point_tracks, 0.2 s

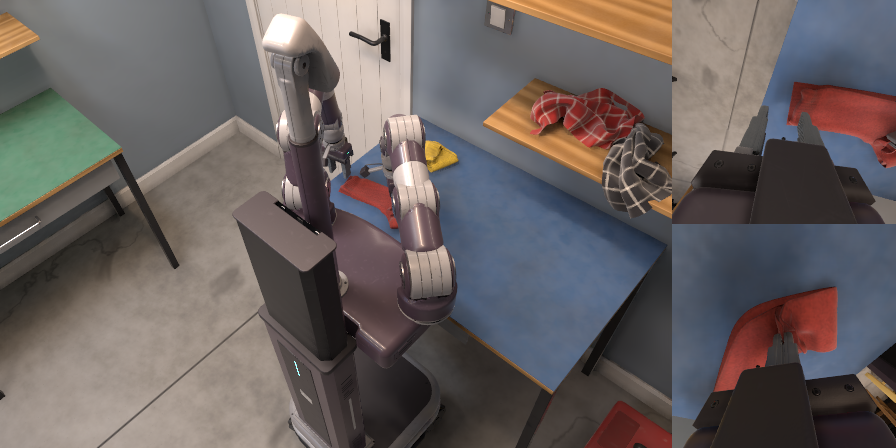R 188 -57 1707, 13 74 66, 5 66 -75, 3. L 12 -170 1781, 14 58 80, 83 37 -41, 44. Base. Camera 2066, -9 -64 -76
0: (394.2, 173.0, 1.628)
1: (396.2, 202.0, 1.715)
2: (397.2, 206.8, 1.698)
10: (333.6, 143.2, 1.685)
11: (347.3, 172.8, 1.768)
12: (330.5, 166.1, 1.794)
base: (0.000, 0.000, 0.000)

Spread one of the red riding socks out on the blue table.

0: (394.3, 172.9, 1.627)
1: (395.8, 200.0, 1.722)
2: (397.4, 208.0, 1.694)
10: (333.5, 143.2, 1.685)
11: (347.2, 172.8, 1.768)
12: (330.4, 166.1, 1.795)
